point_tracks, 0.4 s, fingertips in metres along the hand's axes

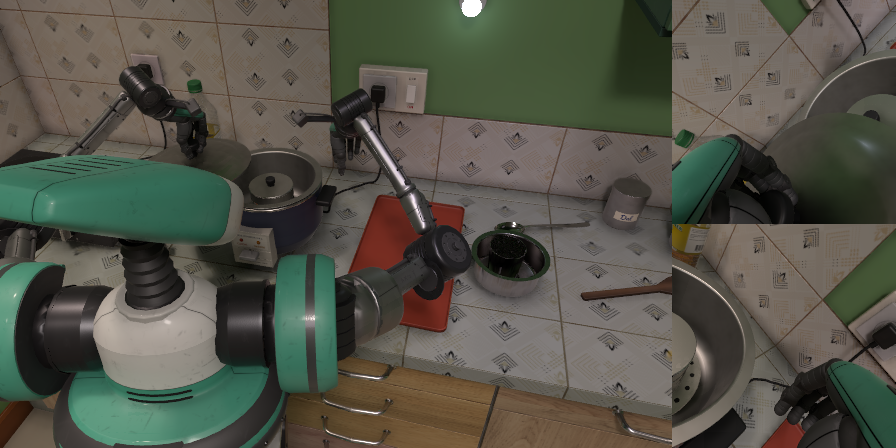R 9 -142 1193, 2 77 64, -10 -64 76, 37, tips 15 21 124, 21 73 126, 4 73 125, -13 73 122, -28 75 109. L -319 -167 1154, -4 75 66, -40 59 -70, 15, tips 15 -28 124, 21 -58 125, 4 -59 125, -12 -56 121, -27 -57 110. Base. Camera 879, -2 -78 -63
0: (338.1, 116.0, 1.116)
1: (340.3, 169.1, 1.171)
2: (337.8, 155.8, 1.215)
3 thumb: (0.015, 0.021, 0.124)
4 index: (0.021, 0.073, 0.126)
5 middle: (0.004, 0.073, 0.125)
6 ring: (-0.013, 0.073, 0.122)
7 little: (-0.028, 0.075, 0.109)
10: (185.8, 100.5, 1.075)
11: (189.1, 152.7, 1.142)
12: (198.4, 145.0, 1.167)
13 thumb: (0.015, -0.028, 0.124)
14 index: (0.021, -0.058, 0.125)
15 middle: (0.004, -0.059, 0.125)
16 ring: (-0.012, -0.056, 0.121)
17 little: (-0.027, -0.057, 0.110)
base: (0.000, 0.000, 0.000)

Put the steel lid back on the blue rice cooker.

0: (387.5, 117.6, 1.103)
1: (386.0, 171.4, 1.157)
2: (384.2, 157.9, 1.201)
10: (237.3, 97.8, 1.099)
11: (238.5, 146.9, 1.172)
12: (243.2, 142.7, 1.186)
13 thumb: (0.011, -0.041, 0.120)
14 index: (0.020, -0.058, 0.124)
15 middle: (0.005, -0.047, 0.119)
16 ring: (-0.012, -0.050, 0.119)
17 little: (-0.027, -0.058, 0.110)
